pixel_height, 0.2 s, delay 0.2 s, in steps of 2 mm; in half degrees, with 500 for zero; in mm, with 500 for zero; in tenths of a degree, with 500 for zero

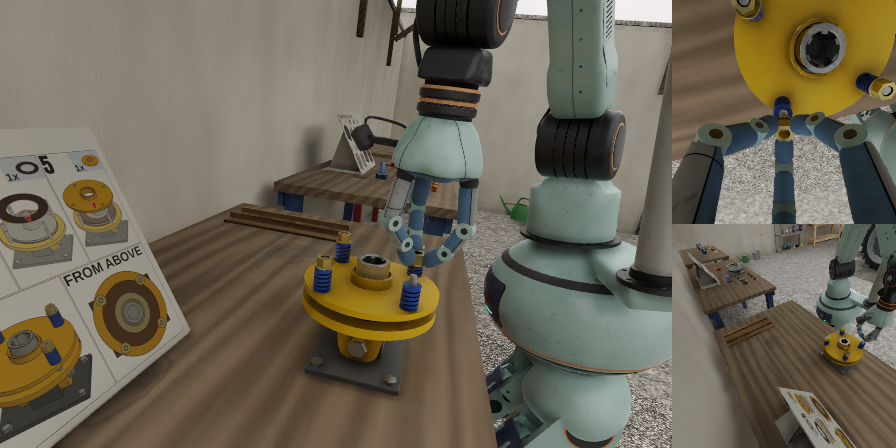R 110 148 429, -1 100 4, 87 -1 49, 12, tips 0 -14 146, 13 7 146, -12 7 146. Base. Camera 1145, 3 28 96, 99 -11 0

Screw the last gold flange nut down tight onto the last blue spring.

R415265490500500500488t500510495i488493493m513493493 B500500500
